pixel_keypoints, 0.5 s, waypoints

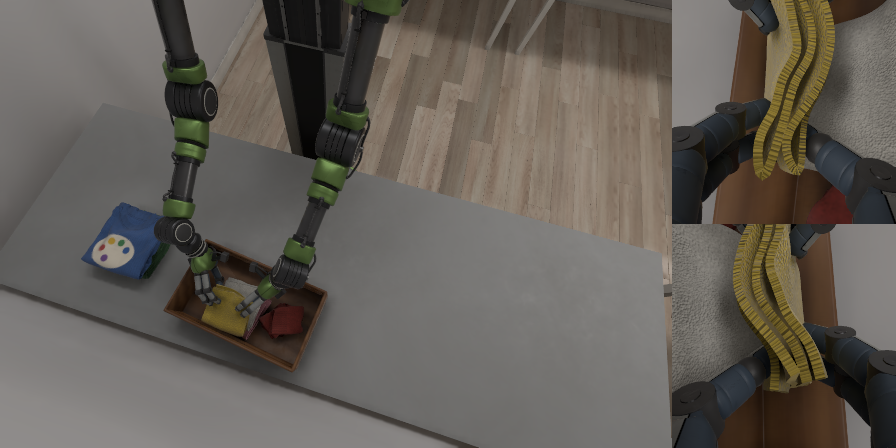R -352 215 926, 26 95 17, -18 22 -96, 9, tips 0 -7 147, 12 16 148, -12 21 147. L -266 243 916, -74 62 27, 18 -21 96, 8, tips 0 9 147, 12 -15 149, -12 -18 147. Base. Camera 1835, 1 -34 -94

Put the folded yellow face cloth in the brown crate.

R368550499385602501380606511t500508497i500491498m500496499 L437587499412617502409622511t500492497i500510497m500505499 B500501500
